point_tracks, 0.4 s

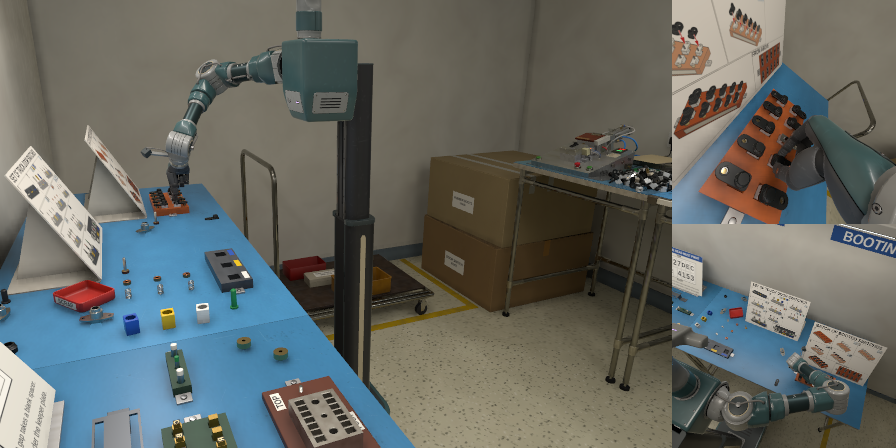R -561 -97 1757, -3 95 30, -40 -28 87, 3, tips 15 33 124, 16 58 125, 7 46 63, -11 43 56, -22 42 51. Base. Camera 1389, 1 -95 -30
0: (171.4, 160.9, 1.722)
1: (174.1, 195.8, 1.747)
2: (173.3, 194.3, 1.768)
3: (0.015, 0.033, 0.124)
4: (0.016, 0.058, 0.125)
5: (0.007, 0.046, 0.063)
6: (-0.011, 0.043, 0.056)
7: (-0.022, 0.042, 0.051)
base: (0.000, 0.000, 0.000)

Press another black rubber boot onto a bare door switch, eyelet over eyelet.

0: (171.5, 161.8, 1.723)
1: (174.3, 196.6, 1.750)
2: (173.6, 195.2, 1.768)
3: (0.016, 0.045, 0.121)
4: (0.018, 0.046, 0.122)
5: (0.006, 0.045, 0.064)
6: (-0.010, 0.043, 0.056)
